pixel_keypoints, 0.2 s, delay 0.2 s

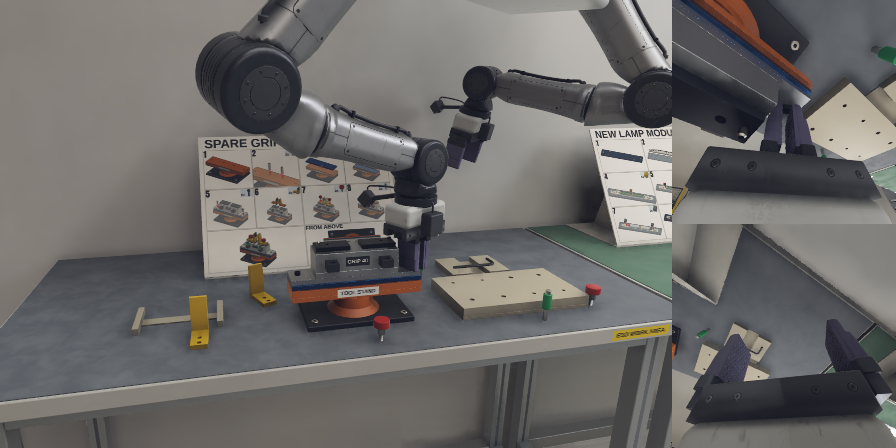R 289 -151 1163, -19 90 40, 58 -23 78, 94. L 131 63 860, 0 96 28, 77 -18 61, 9. Base. Camera 392, 0 -96 -28

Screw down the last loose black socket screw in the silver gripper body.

R638325500613406499632396499 L577452496585553494562557497
